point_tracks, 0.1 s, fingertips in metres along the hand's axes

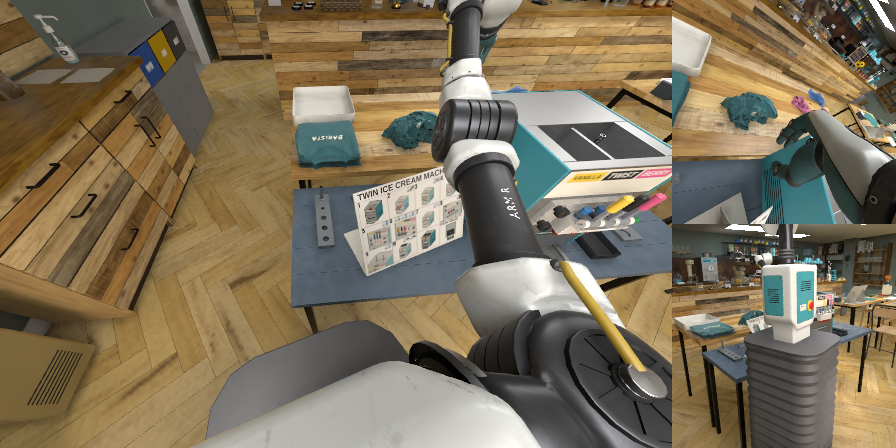R 336 -411 630, 0 55 83, 39 -77 51, 26, tips 15 26 124, 24 67 125, 6 67 125, -10 40 66, -21 39 60. Base. Head -20 52. Camera 1451, 1 -59 -80
0: (476.8, 21.5, 0.530)
1: (453.4, 80.7, 0.619)
2: (455.4, 73.6, 0.642)
3 thumb: (0.015, 0.026, 0.124)
4 index: (0.024, 0.067, 0.125)
5 middle: (0.006, 0.067, 0.125)
6 ring: (-0.010, 0.040, 0.066)
7 little: (-0.021, 0.039, 0.060)
base: (0.000, 0.000, 0.000)
head: (-0.349, 0.902)

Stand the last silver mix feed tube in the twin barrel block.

0: (476.8, 21.2, 0.529)
1: (453.4, 80.5, 0.618)
2: (455.4, 73.4, 0.641)
4 index: (0.023, 0.068, 0.126)
5 middle: (0.006, 0.068, 0.125)
6 ring: (-0.010, 0.040, 0.065)
base: (0.009, 0.048, 0.069)
